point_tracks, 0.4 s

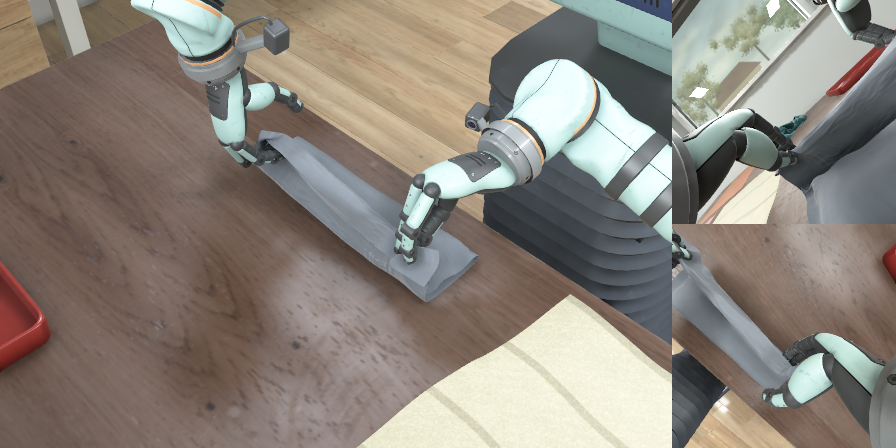R -55 -101 895, 63 6 78, -41 88 26, 39, tips 13 14 104, 18 66 105, 3 66 105. L 67 22 794, -46 83 31, 63 6 77, 0, tips 12 -31 105, 18 -40 105, 4 -40 106. Base. Camera 629, -6 -72 -69
0: (197.7, 108.1, 0.802)
1: (294.1, 101.6, 0.887)
2: (272.2, 152.5, 0.903)
3: (0.013, 0.014, 0.104)
4: (0.018, 0.066, 0.105)
5: (0.003, 0.066, 0.105)
10: (471.4, 135.5, 0.758)
11: (412.6, 246.5, 0.802)
12: (400.6, 245.6, 0.787)
13: (0.012, -0.031, 0.105)
14: (0.018, -0.040, 0.105)
15: (0.004, -0.040, 0.106)
base: (0.000, 0.000, 0.000)

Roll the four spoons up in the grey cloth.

0: (195.9, 96.9, 0.801)
1: (294.8, 96.3, 0.885)
2: (270.9, 147.1, 0.899)
3: (0.013, 0.013, 0.104)
10: (474.7, 130.8, 0.759)
11: (415.7, 241.9, 0.803)
12: (403.8, 240.9, 0.788)
13: (0.014, -0.051, 0.097)
14: (0.016, -0.028, 0.099)
15: (0.004, -0.034, 0.102)
